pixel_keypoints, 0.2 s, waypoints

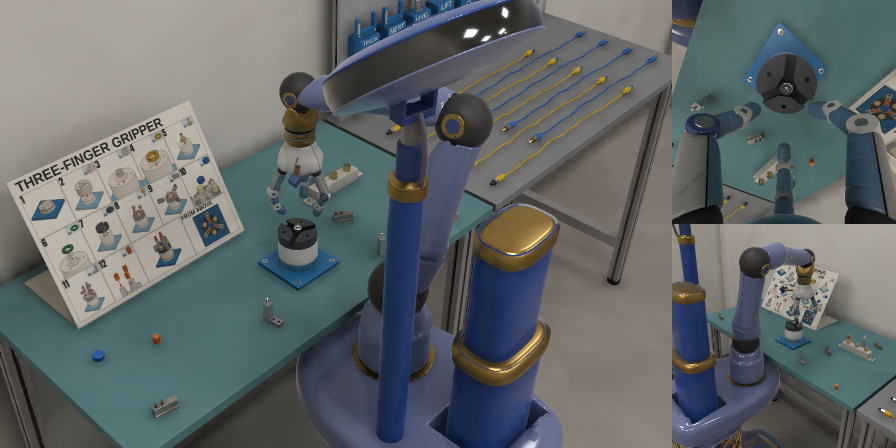R -70 -42 1765, -1 80 60, -82 -36 45, 62, tips 0 -38 147, 34 20 147, -34 20 146. Base. Camera 1170, 1 -80 -61

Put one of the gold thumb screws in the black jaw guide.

R468379520481459524454448514t500512500i490494500m510494500 B500500500
